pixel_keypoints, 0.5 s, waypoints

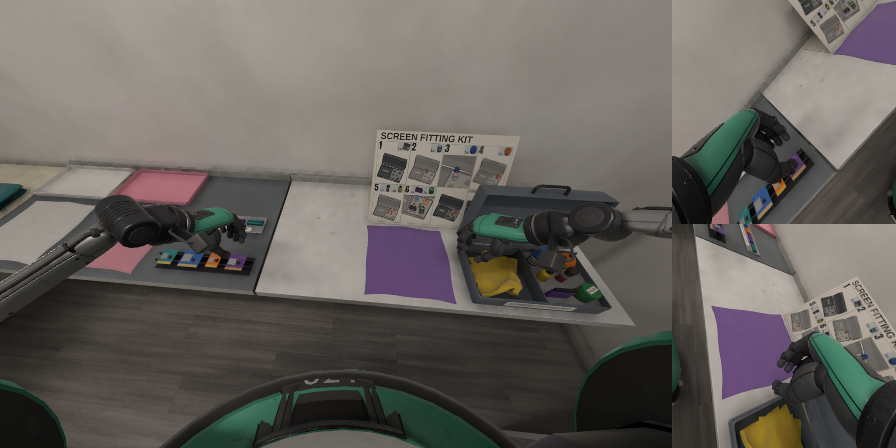R 323 70 535, 0 64 77, -67 -57 48, 20, tips 15 29 124, 21 64 125, 4 64 125, -13 65 122, -27 67 109. L -244 51 530, 0 64 77, -38 71 -60, 30, tips 15 -25 124, 21 -70 125, 4 -69 126, -13 -70 122, -28 -72 109. Base. Camera 604, 0 -64 -77

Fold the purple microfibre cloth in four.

R661493502643551498624533505t500500500m500501500l500500500 L376479501388544497404517505t500500500r500500500 B516468337
